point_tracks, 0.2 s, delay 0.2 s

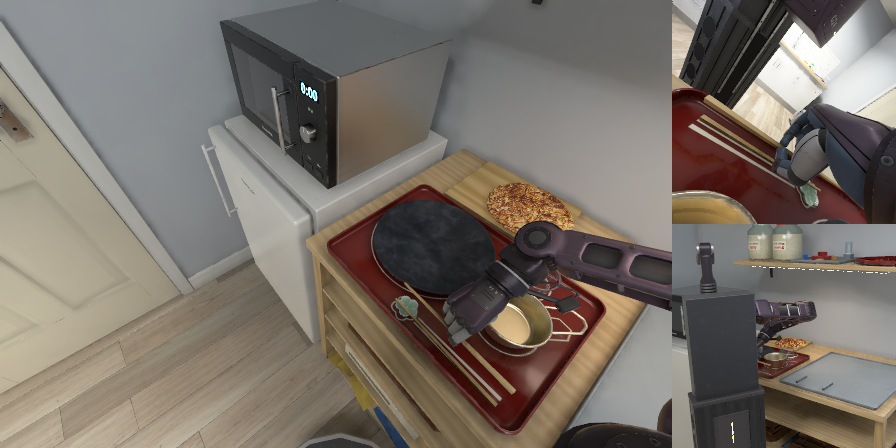R 204 195 506, -22 75 63, -81 22 -54, 0, tips 14 30 90, 16 45 91, 5 37 53, -9 36 47, -18 35 43. Base. Head -10 48. Camera 1383, 0 -66 -75
0: (494.5, 295.9, 0.431)
1: (458.9, 335.7, 0.511)
2: (451.9, 340.8, 0.500)
3: (0.014, 0.030, 0.090)
4: (0.016, 0.045, 0.091)
5: (0.005, 0.037, 0.053)
6: (-0.009, 0.036, 0.047)
7: (-0.018, 0.035, 0.043)
base: (0.000, 0.000, 0.000)
head: (-0.175, 0.846)

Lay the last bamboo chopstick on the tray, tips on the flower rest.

0: (485.3, 304.1, 0.458)
1: (453.5, 341.9, 0.537)
2: (446.7, 347.0, 0.526)
3: (0.016, 0.039, 0.086)
4: (0.018, 0.036, 0.086)
